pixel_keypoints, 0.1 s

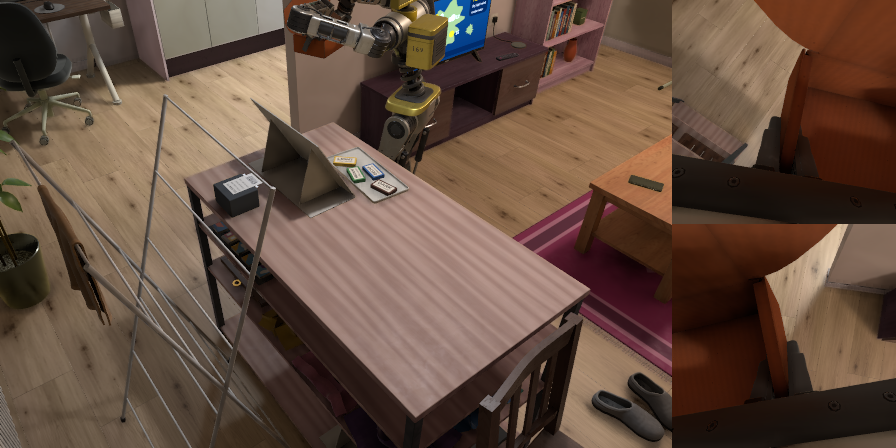R -13 -885 2635, -39 54 74, 51 -55 66, 9. L -128 -762 2471, -40 54 74, 50 -54 67, 9. Base. Camera 2058, -1 -78 -63

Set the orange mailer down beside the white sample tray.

R507181500496214502497212498 L480203500470234498469237502 B500500563
